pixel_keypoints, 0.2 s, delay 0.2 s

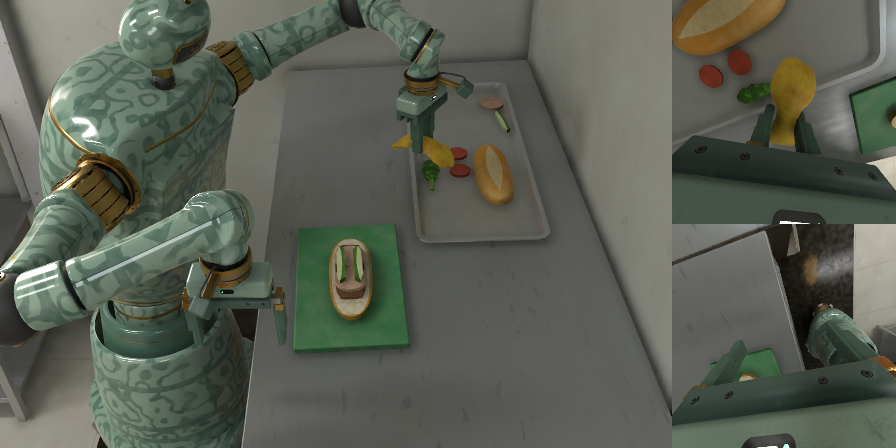R -138 160 1143, 6 79 61, -100 1 8, 110. L 172 -161 1566, 7 79 61, -60 52 -60, 27. Base. Camera 1774, -6 -79 -61

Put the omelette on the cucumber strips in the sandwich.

R392570500 L560338445552427451570416444 B500500500
